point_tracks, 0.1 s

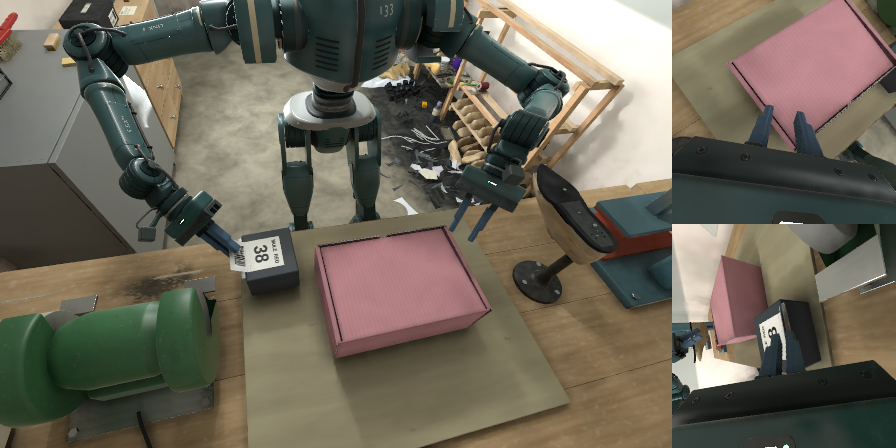R -220 52 628, 68 66 33, -73 54 43, 7. L 258 13 606, -37 86 35, -82 -48 32, 30. Base. Camera 663, 7 -59 -81
0: (181.9, 209.6, 0.588)
1: (234.1, 244.7, 0.622)
2: (226.6, 251.1, 0.634)
10: (495.2, 175.2, 0.564)
11: (450.7, 223.6, 0.614)
12: (474.2, 235.6, 0.598)
base: (0.000, 0.000, 0.000)

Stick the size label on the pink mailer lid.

0: (181.6, 208.9, 0.586)
1: (232.9, 244.9, 0.622)
2: (227.3, 249.8, 0.630)
10: (497.4, 175.0, 0.562)
11: (453.6, 224.4, 0.611)
12: (477.6, 235.8, 0.596)
